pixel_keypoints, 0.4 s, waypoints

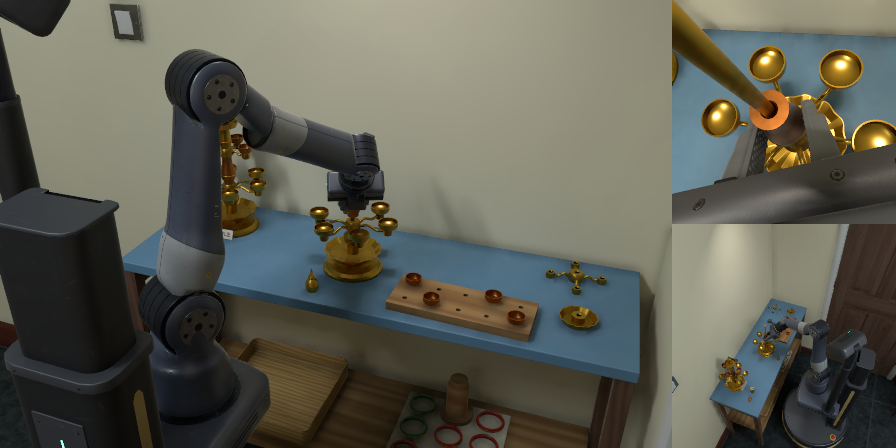R 36 -42 1432, -2 35 94, 100 -3 3, 33. Base. Camera 774, -1 -89 -46

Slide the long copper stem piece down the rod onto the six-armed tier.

R519443504500477504532476504 B500500500
